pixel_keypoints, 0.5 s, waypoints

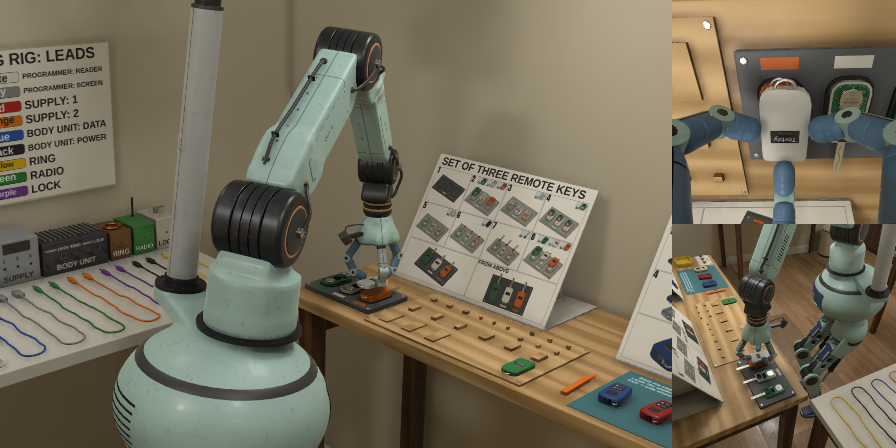R 84 121 2053, -1 95 30, -19 -29 94, 39, tips 0 -28 133, 24 15 133, -23 13 132. Base. Camera 770, 2 -95 -30

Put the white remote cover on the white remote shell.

R523503524524587527519577520t500503498i497495498m501500500 B500500500
